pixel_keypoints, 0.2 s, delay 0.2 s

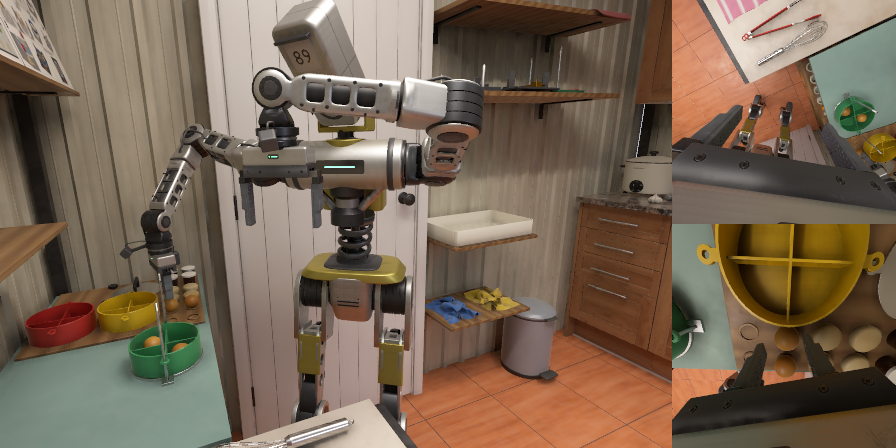R -489 196 1079, 3 97 23, -62 -16 77, 51. L -91 -8 639, 3 97 23, -97 -3 24, 110. Base. Camera 503, -3 -97 -23

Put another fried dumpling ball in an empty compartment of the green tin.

R326543505335608506329597506 L442385499 B500500500
